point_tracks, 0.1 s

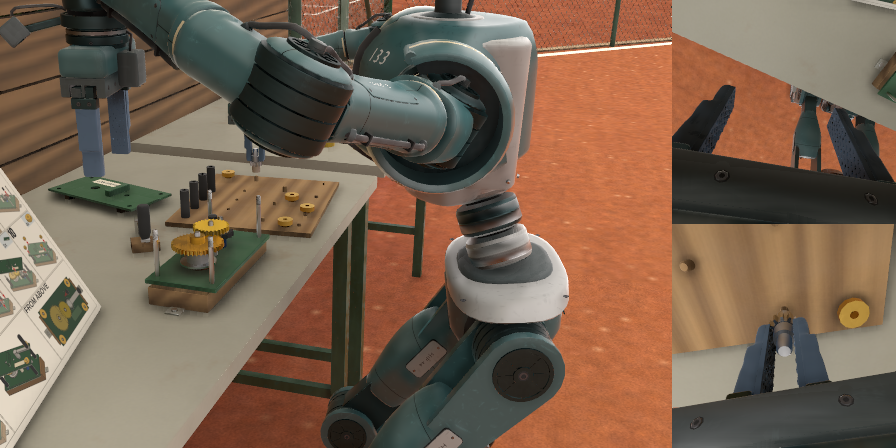R -180 -155 1782, -1 94 35, -99 -5 9, 17. L -252 -78 878, -2 94 35, 6 -35 93, 80. Base. Camera 559, 2 -94 -35
0: (253.6, 101.2, 1.740)
1: (262.9, 154.5, 1.780)
2: (246.6, 153.8, 1.784)
10: (97.1, 42.2, 0.835)
11: (120.9, 141.0, 0.924)
12: (91.2, 165.4, 0.831)
base: (0.000, 0.000, 0.000)

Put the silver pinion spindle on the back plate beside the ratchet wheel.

0: (252.4, 80.2, 1.713)
1: (258.2, 134.6, 1.754)
2: (249.3, 134.3, 1.756)
10: (97.1, 42.3, 0.835)
11: (121.0, 141.0, 0.924)
12: (91.3, 165.5, 0.831)
